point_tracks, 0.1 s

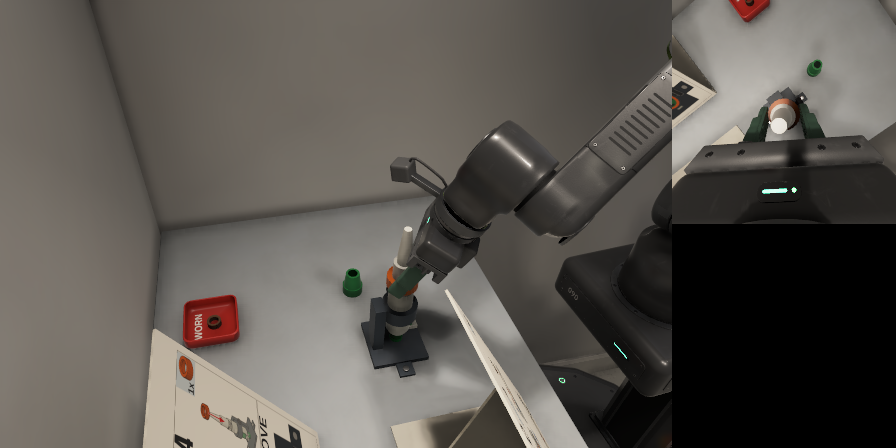R 93 70 693, -39 59 70, 35 -61 71, 43. Camera 652, 0 -76 -65
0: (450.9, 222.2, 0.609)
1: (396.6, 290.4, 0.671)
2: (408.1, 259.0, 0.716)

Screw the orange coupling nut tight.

0: (450.5, 223.1, 0.607)
1: (396.4, 287.3, 0.674)
2: (408.0, 261.4, 0.711)
